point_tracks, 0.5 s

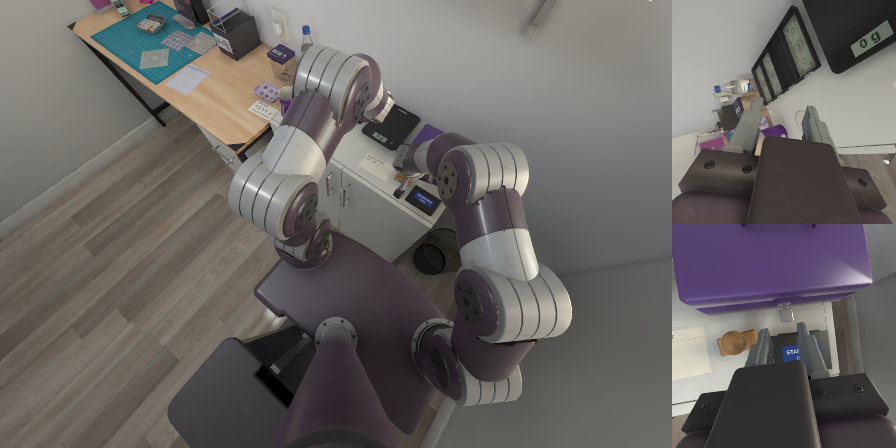R 299 -163 759, 52 0 85, 78 41 -48, 32. L 90 -396 729, -3 -50 86, 2 86 50, 50. Camera 743, 0 -36 -93
0: (415.7, 167.4, 0.657)
1: (416.1, 172.7, 0.772)
2: (430.9, 177.4, 0.747)
10: (368.9, 102.6, 0.625)
11: (362.4, 113.2, 0.746)
12: (363.2, 88.8, 0.711)

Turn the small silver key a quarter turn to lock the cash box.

0: (420.4, 173.3, 0.703)
1: (420.3, 177.6, 0.817)
2: (433.7, 181.7, 0.793)
10: (369.0, 102.6, 0.625)
11: (362.5, 113.1, 0.747)
12: (363.4, 88.7, 0.712)
